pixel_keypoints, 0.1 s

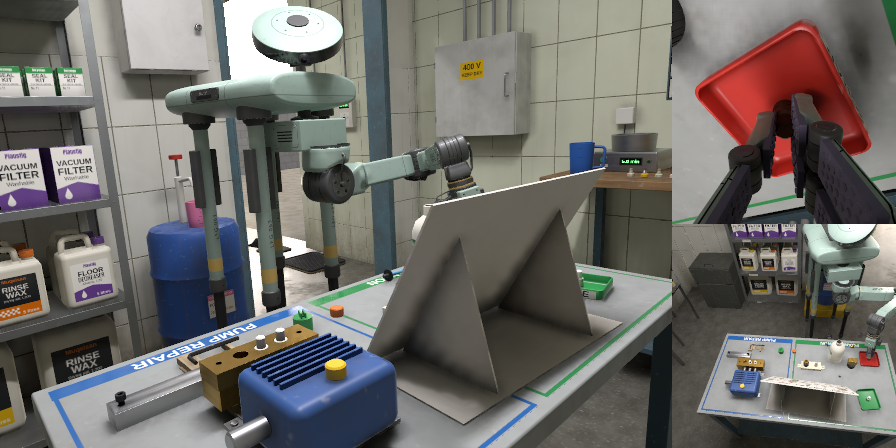R 355 54 1197, 29 95 9, -15 -5 99, 10. Base. Camera 361, -6 -98 -20

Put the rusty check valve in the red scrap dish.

R627462499645532492635530508 B500500500
